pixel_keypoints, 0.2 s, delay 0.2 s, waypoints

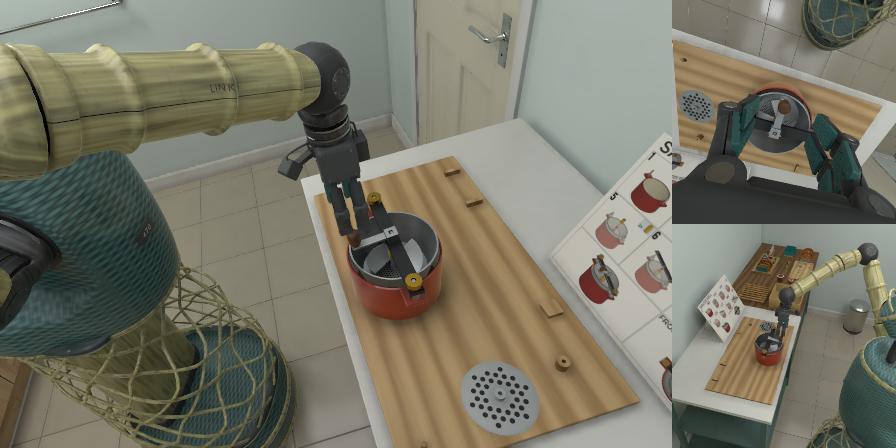R 19 -28 697, 19 67 72, -24 -68 70, 70. Camera 747, -16 -68 -72

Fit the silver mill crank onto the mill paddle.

R468385475493499480482448477
